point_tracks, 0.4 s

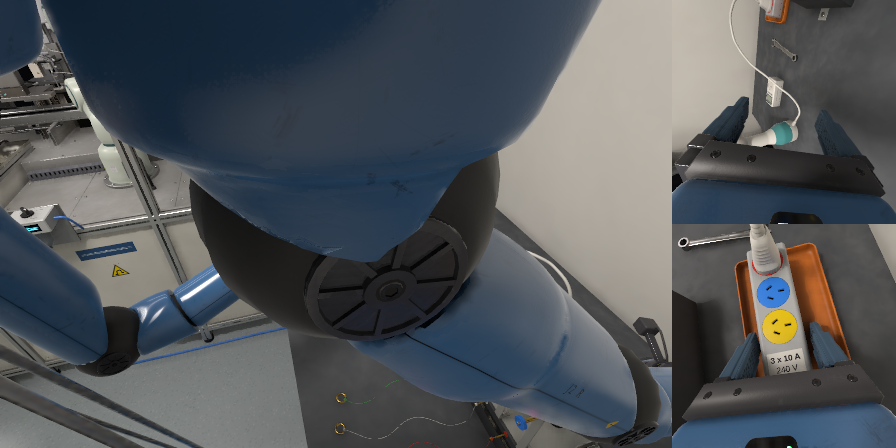R 516 289 697, -6 23 97, 99 -14 10, 70. L 104 77 743, 80 26 53, -50 78 38, 94. Base. Camera 695, -4 -79 -61
0: (648.7, 379.4, 0.580)
1: (571.8, 371.2, 0.692)
2: (612.9, 363.0, 0.701)
10: (338.9, 246.4, 0.679)
11: (369.3, 278.2, 0.765)
12: (399.0, 239.0, 0.722)
base: (0.000, 0.000, 0.000)

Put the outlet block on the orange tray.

0: (653.7, 373.3, 0.570)
1: (574.9, 366.7, 0.682)
2: (617.1, 358.3, 0.691)
10: (339.0, 246.3, 0.679)
11: (369.4, 278.2, 0.765)
12: (399.1, 239.0, 0.722)
